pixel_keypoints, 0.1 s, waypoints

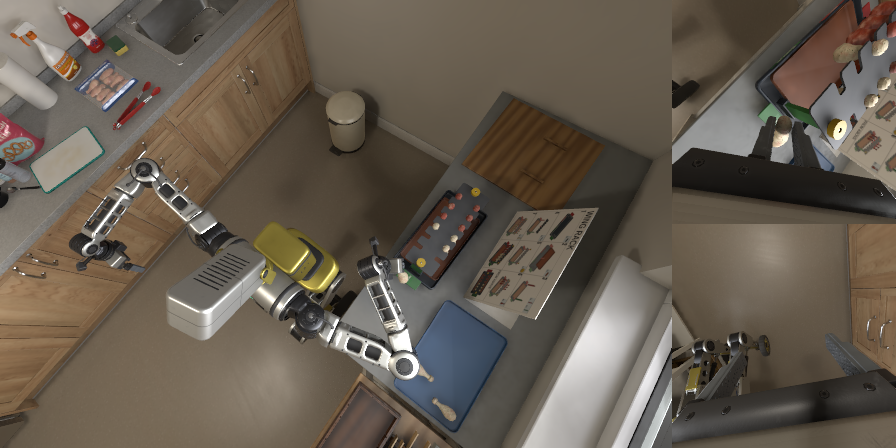R -761 132 1199, 9 32 94, -78 -57 27, 110. L 215 146 1138, 55 8 83, 83 -11 -54, 24. Base. Camera 1281, -9 -32 -94

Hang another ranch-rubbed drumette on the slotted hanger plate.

R271540501 L544549505561542511556541499 B500500500
